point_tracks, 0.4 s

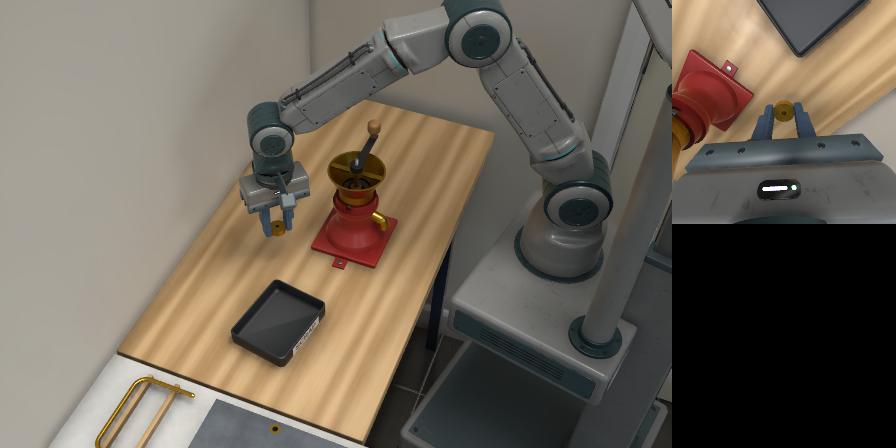R -105 3 1506, 0 68 73, -92 29 -28, 28. Camera 1194, 0 -69 -73
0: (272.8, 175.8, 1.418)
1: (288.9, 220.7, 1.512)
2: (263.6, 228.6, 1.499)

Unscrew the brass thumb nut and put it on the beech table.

0: (272.4, 204.1, 1.466)
1: (280.9, 248.7, 1.555)
2: (270.3, 250.9, 1.551)
